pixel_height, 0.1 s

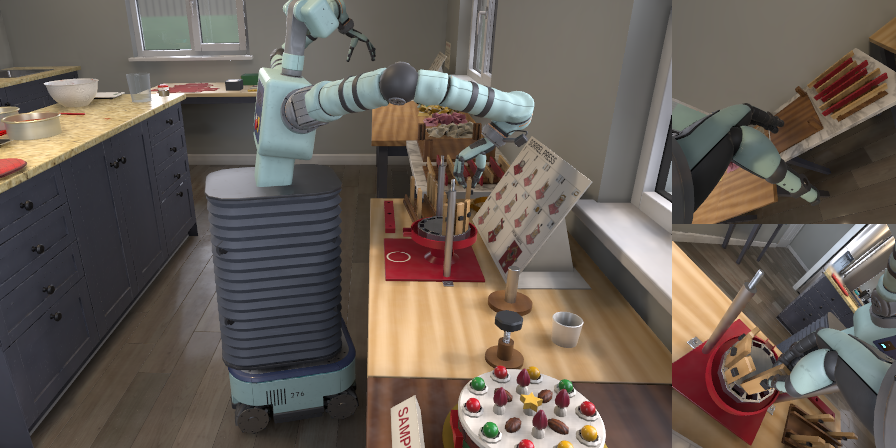R 320 418 1243, 0 100 0, -100 0 6, 5, tips 13 30 105, 17 48 105, 3 47 106. L 91 200 2123, 0 100 0, -98 0 -20, 81, tips 13 10 103, 18 -89 104, 3 -90 105. Base. Camera 629, -1 39 92, 100 2 0

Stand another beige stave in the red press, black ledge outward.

R468189195499500500495t501515494i500491497m500494497 L360058429 B500500500
